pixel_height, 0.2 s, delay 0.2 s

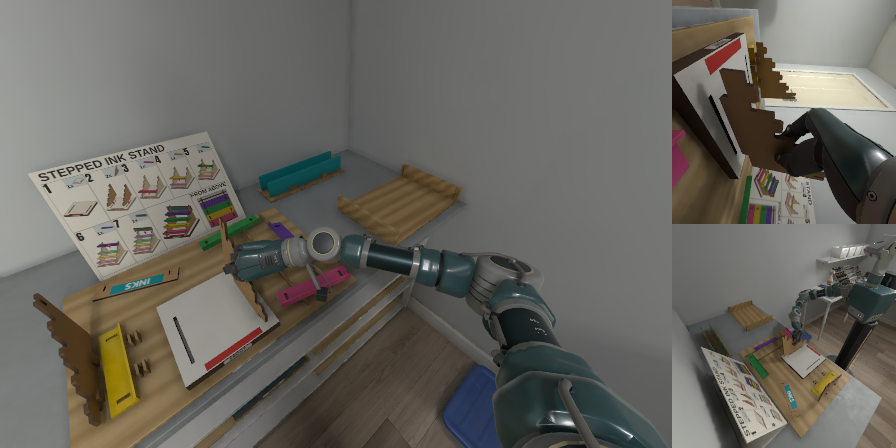R -225 451 388, -72 51 48, -67 -29 -68, 0, tips 15 38 124, 24 52 126, 7 53 125, -10 43 56, -20 38 54. Base. Head -21 40. Camera 561, 0 64 77, 100 0 0

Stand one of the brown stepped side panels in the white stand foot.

R238267102500500500500t507532484i494481491m497482489r500500500l501500500 B500500500 E500500
